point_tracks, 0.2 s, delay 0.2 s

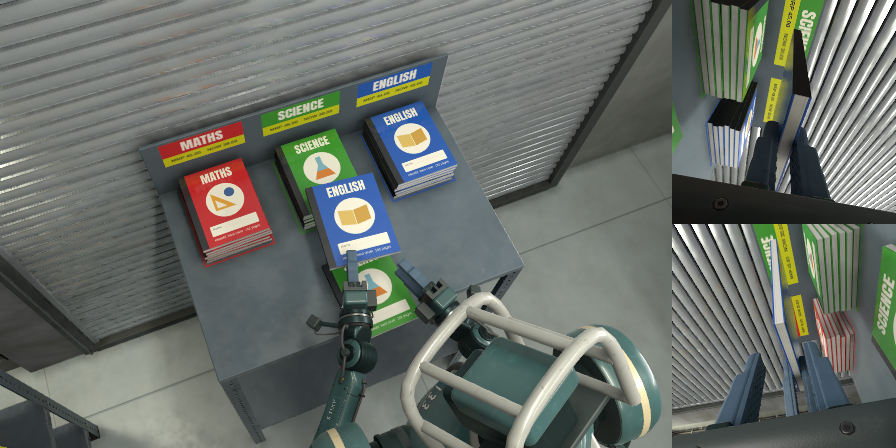R 139 94 1386, -68 -68 28, -5 43 90, 36. L 32 71 1395, -5 -89 45, 3 -45 -89, 12. Base. Camera 2302, 2 -45 -90
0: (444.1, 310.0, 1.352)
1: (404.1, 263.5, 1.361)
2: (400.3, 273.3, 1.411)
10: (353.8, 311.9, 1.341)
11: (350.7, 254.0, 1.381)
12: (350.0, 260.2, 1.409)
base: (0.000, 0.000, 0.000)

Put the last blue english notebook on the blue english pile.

0: (420.7, 295.2, 1.360)
1: (382.2, 248.2, 1.373)
2: (379.9, 258.8, 1.423)
10: (353.3, 311.9, 1.341)
11: (350.4, 255.0, 1.386)
12: (350.0, 258.9, 1.403)
